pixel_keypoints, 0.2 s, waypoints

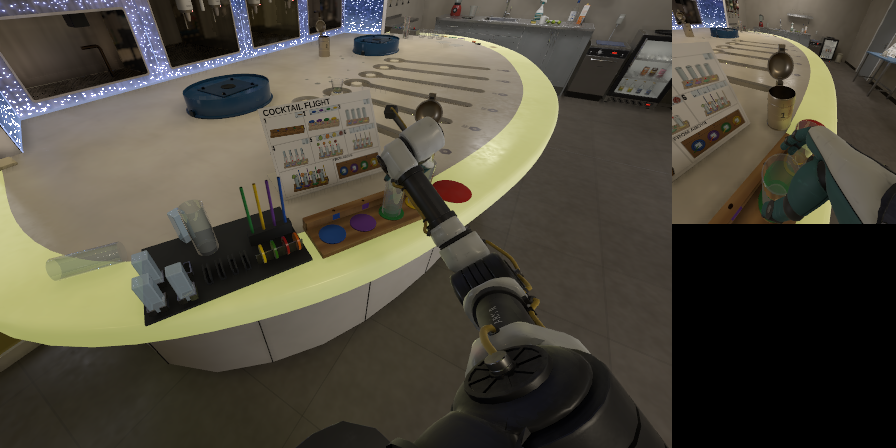R 177 -149 806, -35 43 84, 72 -45 53, 76, tips 15 1 125, 24 92 126, 6 93 126, -10 41 62, -22 39 57. Base. Head -35 41. Camera 595, 0 -74 -67

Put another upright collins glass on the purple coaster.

R587365477550419477573400484i500500500m500501500r500500502l501500501 B501500500 E501500
